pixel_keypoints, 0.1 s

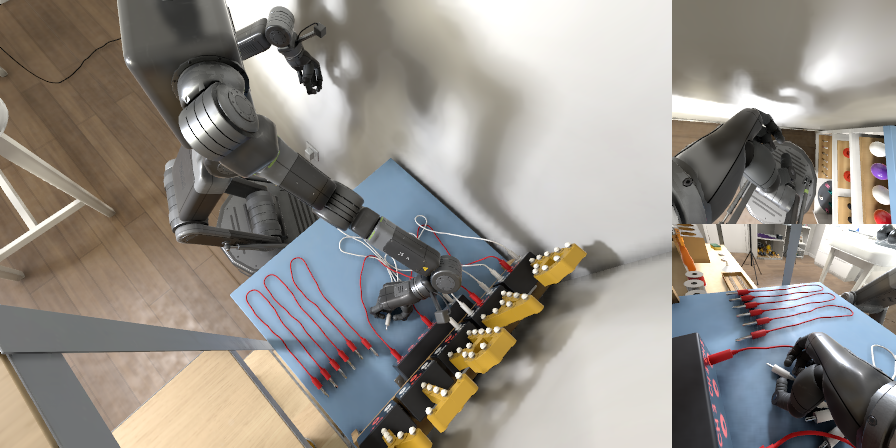R 144 259 911, -7 72 69, -100 -9 0, 9, tips 18 30 106, 18 65 108, 6 43 74, -10 40 66, -22 39 59. L -61 -404 1038, 19 84 51, -31 55 -78, 8, tips 18 -31 106, 18 -63 108, 7 -44 74, -10 -41 66, -21 -39 60. Base. Camera 940, 3 -35 -94

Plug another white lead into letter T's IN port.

R559603504554640504547638504t500501500i500500500m500500499r500500500l500500500 L470243500477307497481303504t501500500i500499500m500501500r500500499l500500500 B500500500
